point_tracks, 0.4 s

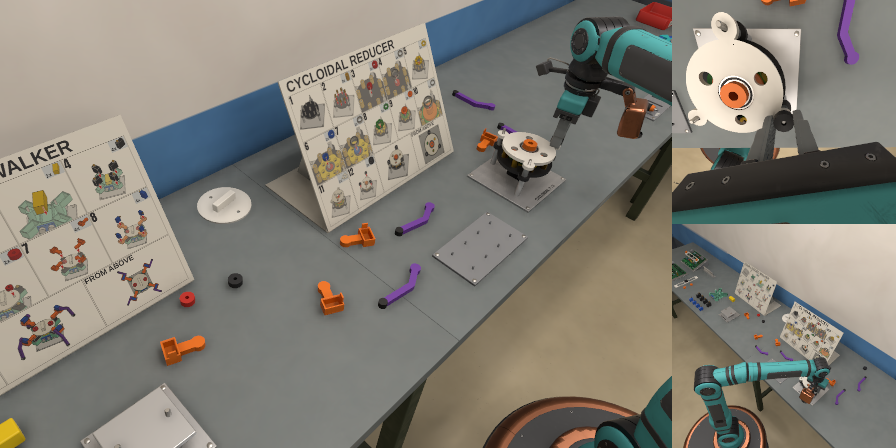R 485 -187 1170, -7 72 69, 53 -56 64, 25. Base. Camera 741, 7 -72 -69
0: (578.2, 88.3, 1.087)
1: (554.5, 142.2, 1.156)
2: (559.9, 132.7, 1.184)
base: (0.000, 0.000, 0.000)

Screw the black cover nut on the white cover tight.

0: (578.3, 87.9, 1.087)
1: (556.1, 139.2, 1.163)
2: (558.7, 135.1, 1.176)
